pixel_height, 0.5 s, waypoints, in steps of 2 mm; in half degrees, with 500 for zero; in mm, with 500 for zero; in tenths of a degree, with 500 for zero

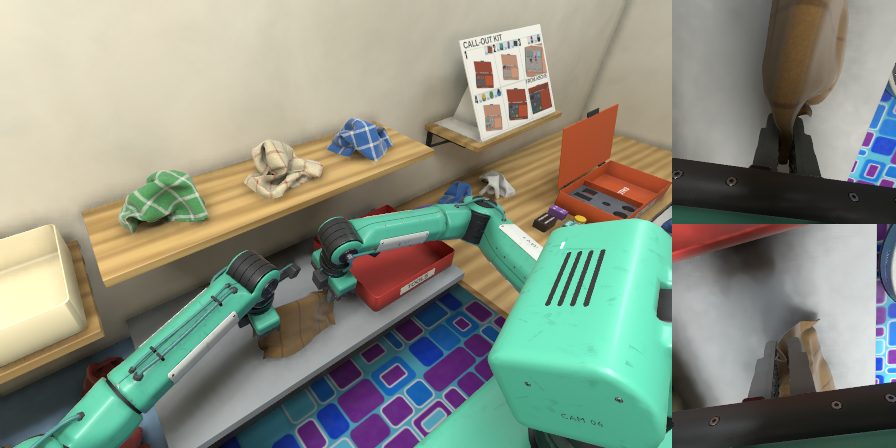R -22 673 596, -12 97 19, 54 23 -81, 10. L -171 674 497, -11 98 18, 55 21 -81, 10. Base. Camera 1605, 0 61 79, 100 1 0

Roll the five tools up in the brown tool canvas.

R327300453494500496496 L259334452495500497495 B500500500
